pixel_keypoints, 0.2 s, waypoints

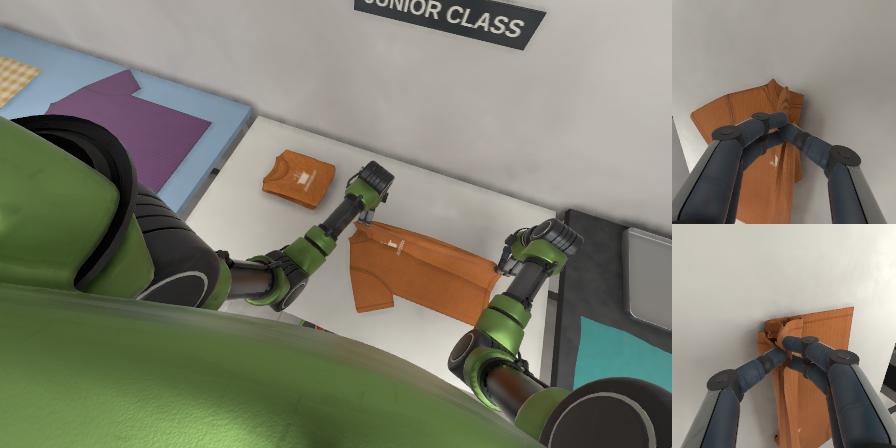R 508 134 863, -12 66 75, -35 68 -65, 0, tips 0 -6 142, 12 7 144, -12 7 144. L 100 -14 930, -12 66 74, 35 -67 65, 0, tips 0 4 141, 12 -5 144, -12 -6 144. Base. Camera 930, 0 -41 -91

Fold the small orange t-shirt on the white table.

R685522525662554520662562520t500520488i500483491m500481491 L538449521531486518529492518t500480488i500516491m500518491 B500500500
